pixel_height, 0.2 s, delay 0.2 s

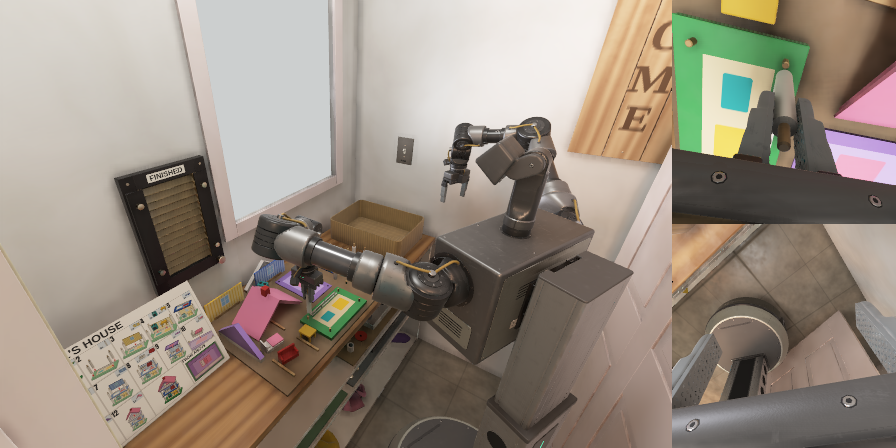R 509 582 1310, 0 100 0, 87 0 49, 110. L -109 798 909, 0 100 0, -80 0 59, 17. Base. Camera 924, -1 48 88, 100 1 0

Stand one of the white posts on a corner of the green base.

R452196341 L306299119500500500492 B500500500
